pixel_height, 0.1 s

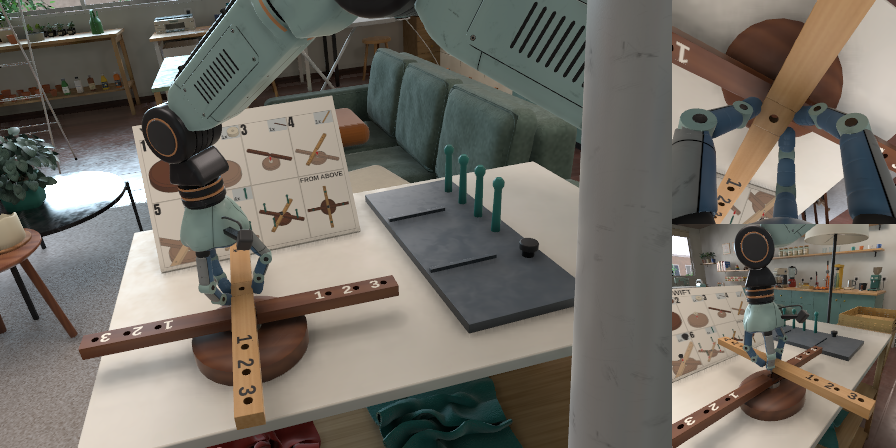R -190 424 620, 8 100 -2, -98 8 -18, 28, tips 0 -32 147, 14 10 144, -12 10 144. Base. Camera 531, -4 47 88, 100 9 0

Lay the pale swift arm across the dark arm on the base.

R233291104500500499485t500514495i499494498m502489496
